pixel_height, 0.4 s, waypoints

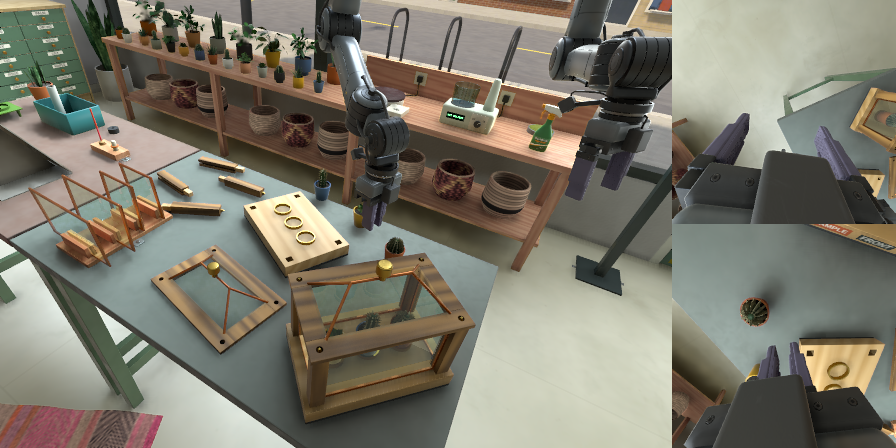R 121 492 650, 0 100 0, -75 0 -66, 18. L 498 310 556, 7 99 -15, -91 0 -43, 94. Base. Camera 607, 5 61 79, 100 -8 0

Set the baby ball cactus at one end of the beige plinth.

R400217136500522500546 L593186296 B500500500
